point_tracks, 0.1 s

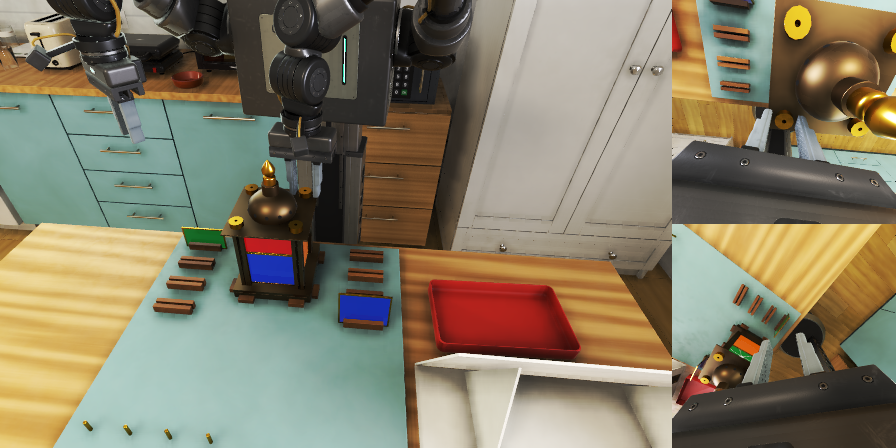R -351 -159 676, -1 78 63, -69 -46 56, 34. L -59 -68 749, -1 78 63, -98 -14 15, 34. Base. Camera 610, 1 -78 -63
0: (105.2, 57.1, 0.600)
1: (137.0, 135.3, 0.661)
2: (124.1, 125.0, 0.691)
10: (301.4, 128.7, 0.673)
11: (290.5, 185.7, 0.753)
12: (317.9, 189.1, 0.745)
base: (0.000, 0.000, 0.000)

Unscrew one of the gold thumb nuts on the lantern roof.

0: (105.3, 57.1, 0.600)
1: (137.1, 135.3, 0.661)
2: (124.2, 125.0, 0.691)
10: (301.3, 128.9, 0.673)
11: (295.2, 186.4, 0.751)
12: (312.9, 188.7, 0.746)
